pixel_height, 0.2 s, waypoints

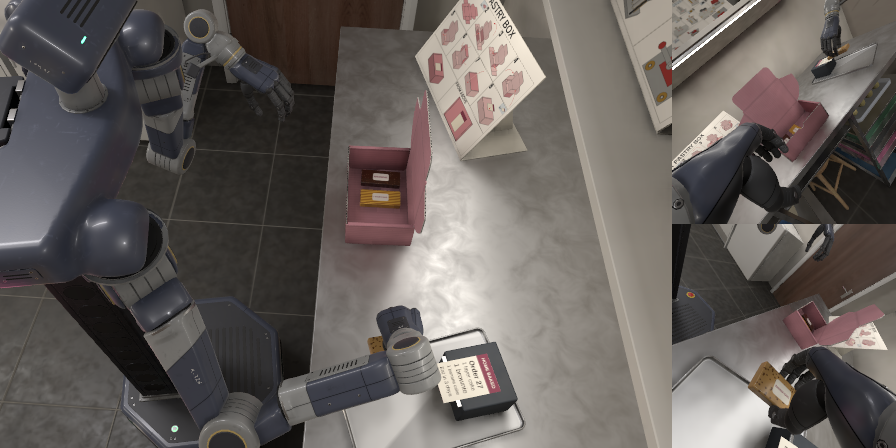R 134 1001 396, 20 98 3, -22 2 98, 40, tips 15 20 124, 21 75 125, 4 75 126, -13 71 121, -28 72 109. L -132 937 934, 23 97 -11, -87 25 41, 50, tips 15 -15 124, 21 -79 126, 4 -80 125, -12 -80 121, -28 -82 109. Base. Camera 1130, 2 83 56, 100 -2 0

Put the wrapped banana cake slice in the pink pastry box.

R393314129501505500485t500513498i500492499m500495499r500499500l500500500 L269112193500500500499t500500500m500501500l500501500 B500500500
